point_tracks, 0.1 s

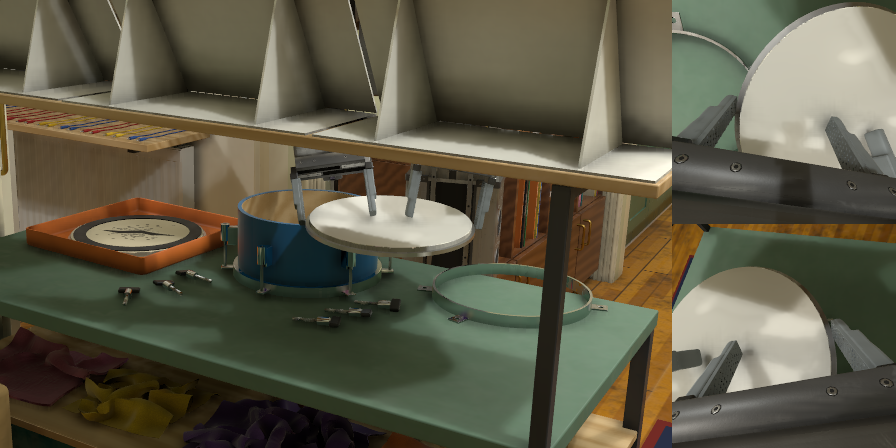R 1 -19 1527, 12 91 -40, -99 13 1, 101. L 171 -14 1528, -18 97 14, -98 -17 -10, 101. Base. Camera 1386, 3 -96 -27
0: (327.1, 144.0, 1.575)
1: (373.9, 205.6, 1.526)
2: (297.8, 215.8, 1.527)
10: (459.0, 139.3, 1.511)
11: (406.5, 207.6, 1.522)
12: (480.5, 220.7, 1.535)
base: (0.000, 0.000, 0.000)

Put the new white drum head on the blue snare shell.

0: (306.9, 138.8, 1.611)
1: (354.7, 198.0, 1.567)
2: (281.4, 209.9, 1.563)
10: (434.5, 132.6, 1.558)
11: (383.6, 198.8, 1.566)
12: (454.2, 211.6, 1.584)
